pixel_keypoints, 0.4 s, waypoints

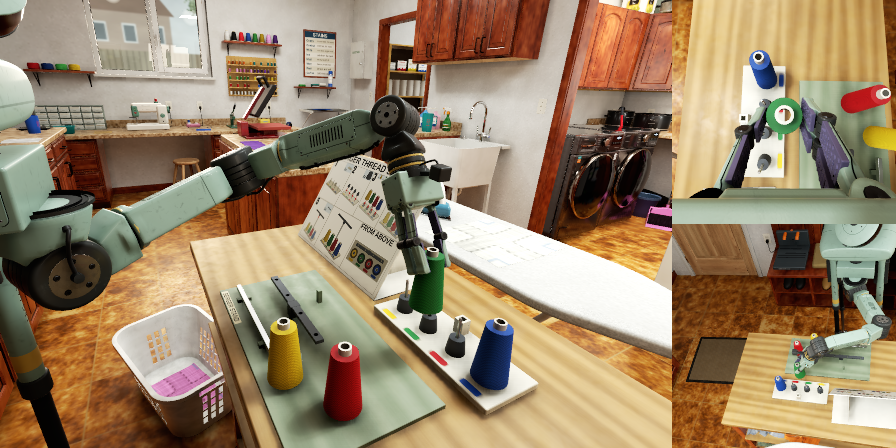R 154 59 592, 21 97 -11, -88 14 -45, 43. Base. Camera 448, 2 -93 -36

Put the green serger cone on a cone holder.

R582436577609529573586536584 B500500500
